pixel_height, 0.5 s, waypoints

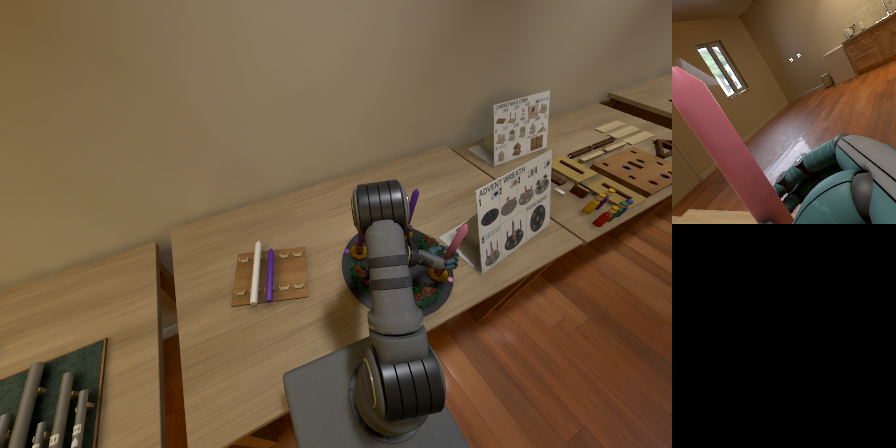R 336 619 447, 80 23 56, 58 0 -82, 16, tips 13 25 104, 18 54 105, 4 54 105. Base. Head -22 48. Camera 766, 0 74 67, 100 0 0

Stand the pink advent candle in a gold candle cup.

R447254132500500500485t502517494i499490497m500493497
